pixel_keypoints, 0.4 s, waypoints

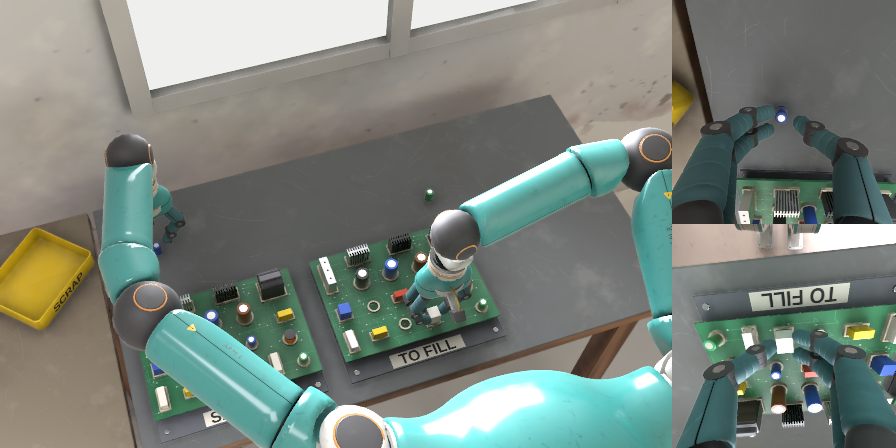R 165 143 1392, -3 54 84, -96 22 -17, 16, tips 0 -16 146, 12 17 146, -12 17 146. L -321 28 1491, 0 56 83, 95 -26 18, 20, tips 0 19 145, 12 -18 146, -12 -18 147. Base. Camera 1289, 1 -56 -83

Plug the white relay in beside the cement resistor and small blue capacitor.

R606577505608624505585633504t500499500i500501500m500501500 L309469507330524506314530507t500494499i500505499m500505499 B500500500
